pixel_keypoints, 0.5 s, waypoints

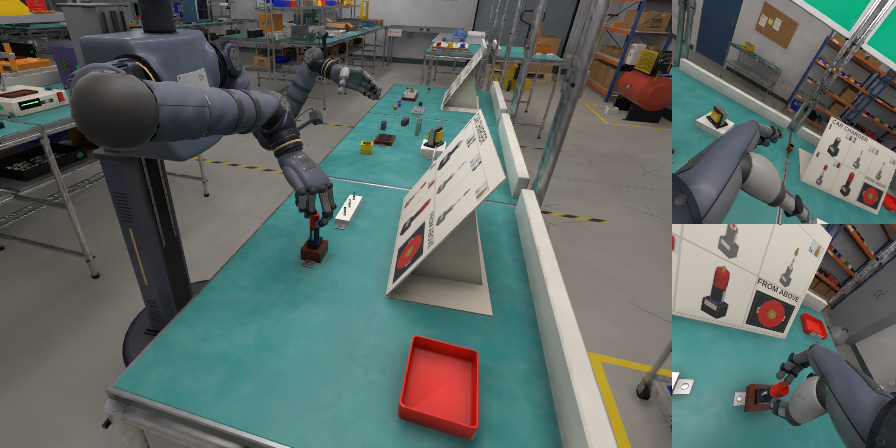R -44 -16 776, -2 85 52, 71 38 -59, 26, tips 15 26 124, 24 68 125, 6 67 125, -10 40 66, -22 39 60. L 71 -401 1137, 20 80 -56, -98 11 -19, 96, tips 15 12 123, 21 -106 124, 4 -106 125, -13 -107 122, -28 -104 102. Base. Camera 1284, 3 -86 -51

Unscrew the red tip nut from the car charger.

R478405502475481500480492501t500505499i500492500m500492500r500500500l500500500 L514266500504301500541298500 B500500500
